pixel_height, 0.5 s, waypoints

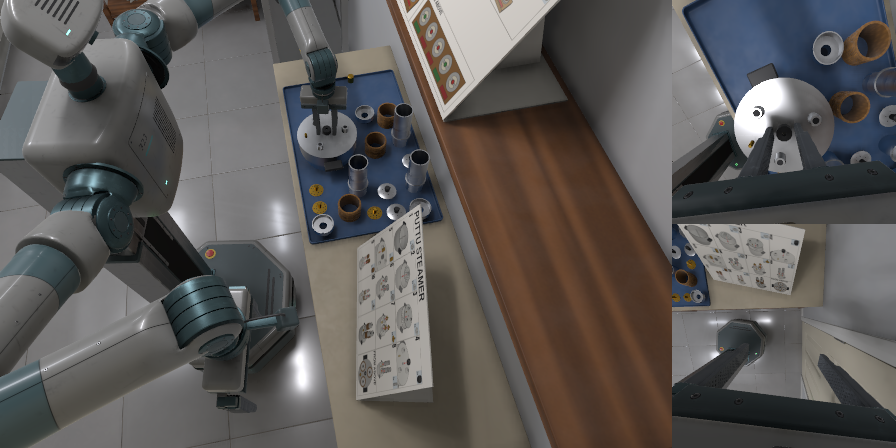R -163 735 141, 0 100 0, 1 0 -100, 128. L -68 1093 906, 0 100 0, 100 0 -7, 38. Base. Camera 1209, -3 88 47, 100 4 0

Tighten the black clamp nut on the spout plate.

R250360474 L326129115500358500500 B500500500
